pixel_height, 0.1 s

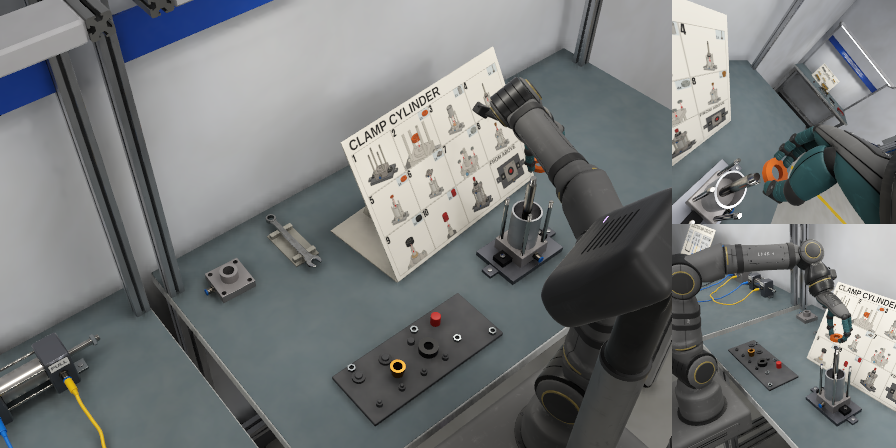R 327 972 1064, 0 100 0, 80 0 61, 26, tips 12 20 105, 20 57 105, 5 59 105. Base. Camera 1220, -2 72 69, 100 3 0

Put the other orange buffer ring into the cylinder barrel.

R537165235500500500485t503513497i499493498m500494498
